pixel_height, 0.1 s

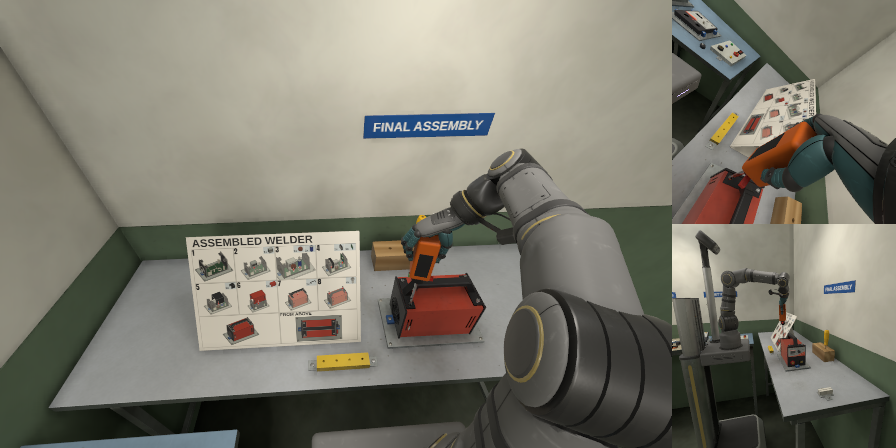R 180 408 390, 2 100 0, -98 2 17, 36, tips 15 16 105, 17 65 105, 4 64 106. Base. Camera 716, 0 64 77, 100 0 0

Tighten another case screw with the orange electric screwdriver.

R424255308500500500485t500529490i500484497m500487496 B500500500
